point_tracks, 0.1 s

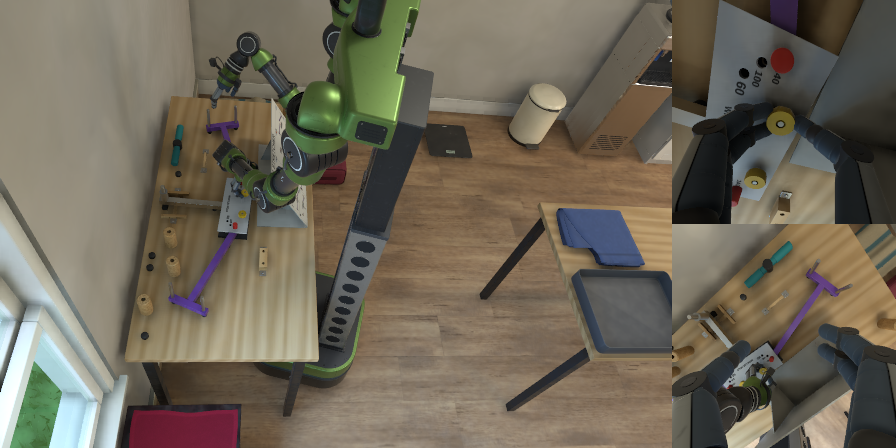R -396 -441 1824, -36 40 84, 52 -67 54, 71, tips 0 -45 146, 12 44 147, -12 43 147. L -341 -120 1982, -16 58 80, 95 -13 28, 19, tips 0 17 144, 12 -20 146, -12 -18 146. Base. Camera 2446, 15 -57 -81
0: (228.1, 74.8, 1.723)
1: (213.3, 103.9, 1.800)
2: (229.8, 89.9, 1.849)
3: (0.000, -0.045, 0.146)
4: (0.012, 0.044, 0.147)
5: (-0.012, 0.043, 0.147)
10: (245.8, 170.6, 1.886)
11: (250.1, 190.8, 1.987)
12: (239.9, 191.9, 1.976)
13: (0.000, 0.017, 0.144)
14: (0.012, -0.020, 0.146)
15: (-0.012, -0.018, 0.146)
base: (0.000, 0.000, 0.000)

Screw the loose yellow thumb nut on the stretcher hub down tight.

0: (228.2, 74.8, 1.724)
1: (213.3, 103.9, 1.800)
2: (229.9, 89.8, 1.849)
3: (0.000, -0.044, 0.146)
5: (-0.012, 0.044, 0.147)
10: (245.7, 170.6, 1.885)
11: (248.2, 190.8, 1.985)
12: (241.9, 191.8, 1.978)
13: (0.000, -0.012, 0.127)
14: (0.012, 0.005, 0.136)
15: (-0.012, 0.006, 0.135)
